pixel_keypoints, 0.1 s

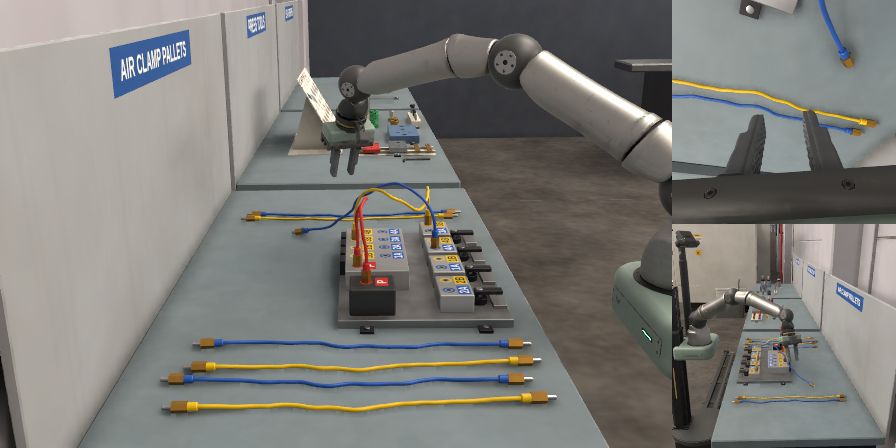R 15 -126 1717, -13 77 62, -92 13 -36, 32. Base. Camera 552, -2 -95 -30

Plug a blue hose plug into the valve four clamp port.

R501382502495439507476444500 B500500500
